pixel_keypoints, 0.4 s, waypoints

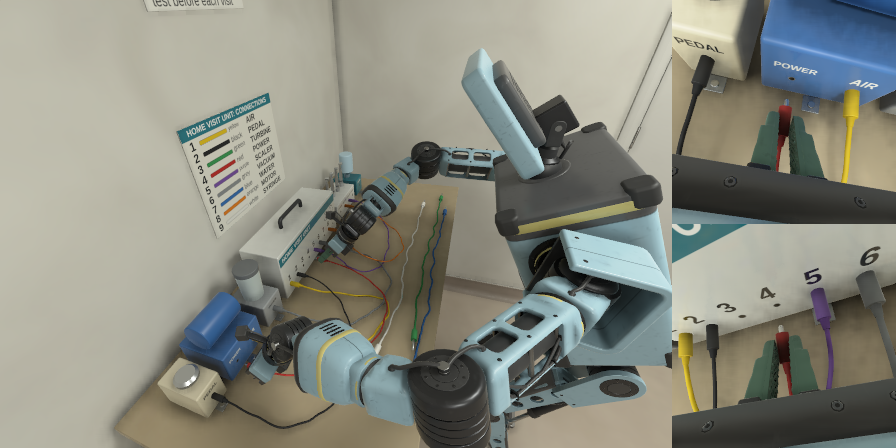R -44 115 1055, -59 61 53, 37 -38 85, 13. L -193 340 743, -53 55 65, 37 -54 76, 12. Base. Camera 729, -9 -83 -56

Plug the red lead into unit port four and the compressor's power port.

R506518502484550507487546497 L437687501420703495416713508 B500500500
